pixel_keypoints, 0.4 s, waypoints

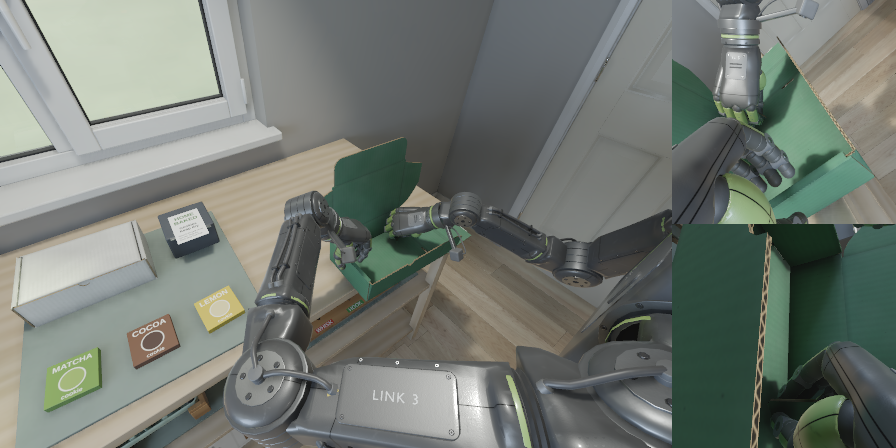R 180 32 894, -7 27 96, -100 -1 -7, 0, tips 15 44 120, 19 56 124, 5 55 123, -12 54 120, -27 59 109. L 35 85 722, -5 70 72, -82 38 -42, 31, tips 15 -23 124, 21 -69 125, 4 -69 125, -13 -70 121, -27 -72 109. Base. Camera 1425, 2 -73 -68

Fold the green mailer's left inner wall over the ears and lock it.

R573508516565524513559525514t506528483i501479490m500492496r500497499l500500500 L515509503502568505517556501t500500501i500500500m500500500r500500499l500499500 B500500500
